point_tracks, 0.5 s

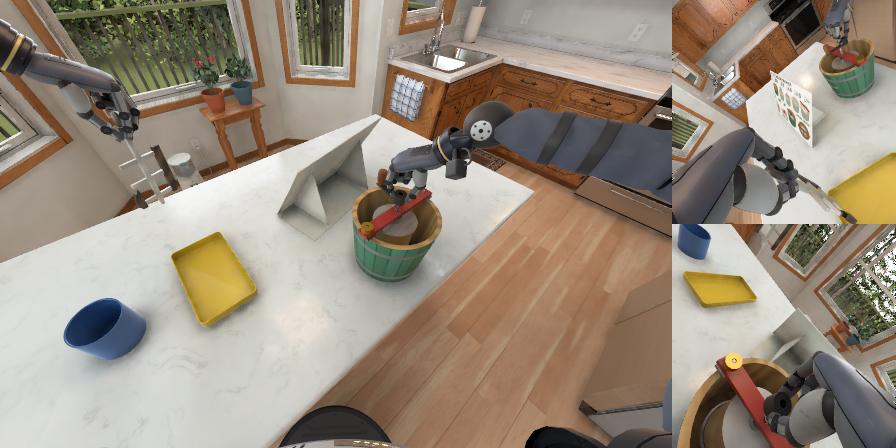R 153 -69 583, 1 62 78, -87 -38 31, 11, tips 16 29 124, 16 65 125, 6 45 63, -10 43 56, -22 42 51. L -411 -177 477, 0 67 74, -77 47 -42, 0, tips 18 -38 124, 25 -52 126, 6 -54 125, -10 -43 56, -22 -42 51. Base. Head -2 48. Camera 664, 0 -67 -74
0: (411.6, 150.2, 0.489)
1: (406.2, 195.8, 0.578)
2: (393.6, 191.3, 0.588)
3: (0.016, 0.029, 0.124)
4: (0.016, 0.065, 0.125)
5: (0.006, 0.045, 0.063)
6: (-0.010, 0.043, 0.056)
7: (-0.022, 0.042, 0.051)
10: (72.6, 58.9, 0.388)
11: (115.7, 132.8, 0.473)
12: (127.5, 129.6, 0.482)
13: (0.018, -0.038, 0.124)
14: (0.025, -0.052, 0.126)
15: (0.006, -0.054, 0.125)
16: (-0.010, -0.043, 0.056)
17: (-0.022, -0.042, 0.051)
base: (0.000, 0.000, 0.000)
head: (-0.037, 0.837)

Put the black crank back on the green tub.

0: (415.8, 144.9, 0.500)
1: (406.8, 188.5, 0.594)
2: (398.5, 186.9, 0.597)
3: (0.018, 0.048, 0.119)
4: (0.018, 0.046, 0.119)
7: (-0.022, 0.042, 0.050)
10: (72.2, 58.6, 0.388)
11: (115.4, 132.7, 0.473)
12: (127.3, 129.5, 0.481)
13: (0.015, -0.049, 0.120)
14: (0.023, -0.046, 0.124)
15: (0.005, -0.045, 0.120)
16: (-0.011, -0.042, 0.056)
17: (-0.022, -0.042, 0.050)
